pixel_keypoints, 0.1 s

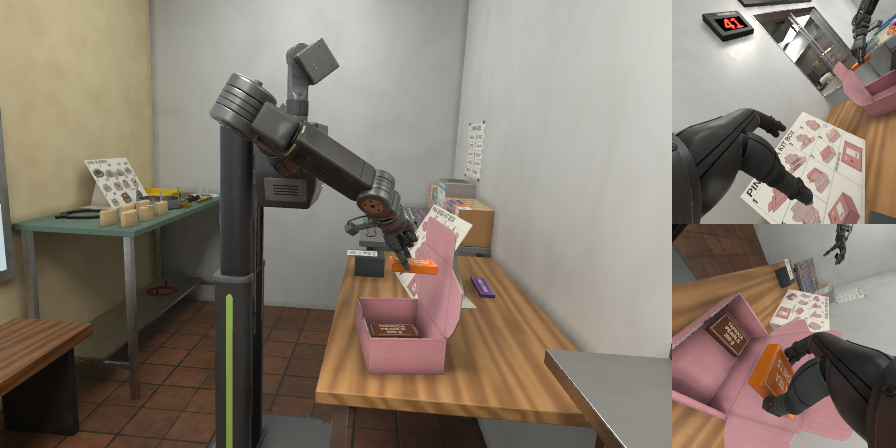R 154 83 1003, 43 89 12, 11 -18 98, 55, tips 13 9 105, 19 77 107, 5 75 106, -9 36 47, -18 35 43. L 145 -125 1702, 33 90 -28, -55 42 72, 81, tips 13 7 104, 20 -86 105, 5 -86 105, -8 -34 56, -18 -33 50. Base. Camera 503, 4 -98 -19

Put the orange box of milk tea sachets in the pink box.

R541530527564607535564594519t499511499i500500500m501489499r500500500l500500500 L526407500530457498545440502t500500500i500500501l500500500 B500500500
